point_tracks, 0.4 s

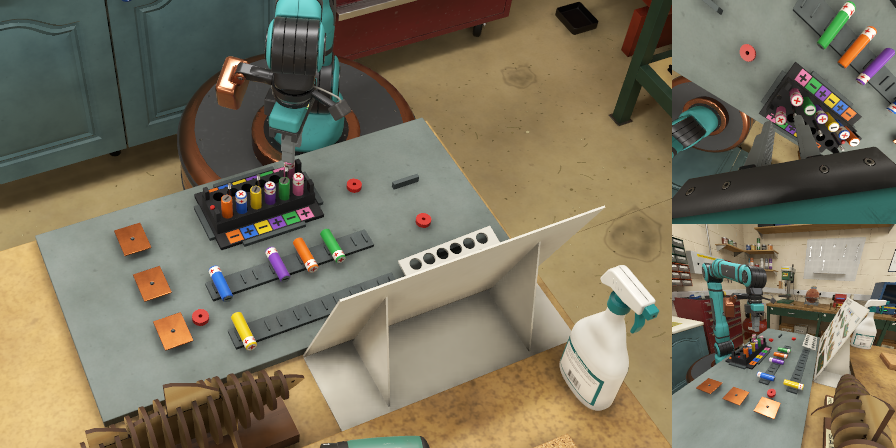R -74 -128 1771, -6 63 77, -27 73 -62, 29. Base. Camera 1411, 5 -64 -77
0: (292.8, 94.8, 1.679)
1: (295.0, 136.9, 1.787)
2: (286.5, 156.9, 1.756)
base: (0.000, 0.000, 0.000)

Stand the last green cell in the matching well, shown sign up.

0: (318.1, 132.3, 1.645)
1: (324.0, 173.7, 1.751)
2: (301.9, 187.8, 1.729)
